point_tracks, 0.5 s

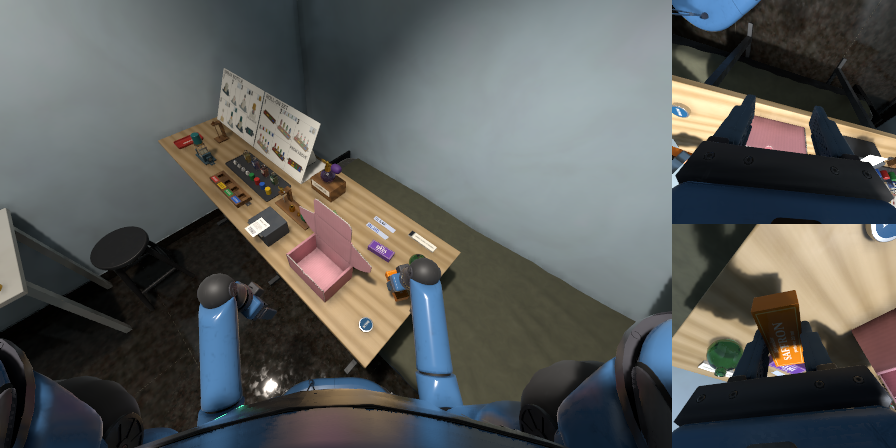R 204 203 823, -7 36 93, -97 19 -15, 41. L -217 240 725, 16 43 89, -79 -49 38, 70. Base. Head -2 52. Camera 854, 0 -61 -79
0: (408.5, 278.2, 0.711)
1: (404.5, 281.6, 0.827)
2: (387.4, 285.8, 0.818)
10: (240.8, 298.1, 0.618)
11: (251.1, 295.5, 0.742)
12: (271.6, 314.3, 0.708)
base: (0.000, 0.000, 0.000)
head: (-0.029, 0.914)

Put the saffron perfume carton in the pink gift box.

0: (403.9, 283.8, 0.653)
1: (398.6, 286.9, 0.768)
2: (383.5, 290.6, 0.761)
10: (240.7, 298.2, 0.618)
11: (251.1, 295.5, 0.742)
12: (271.6, 314.3, 0.708)
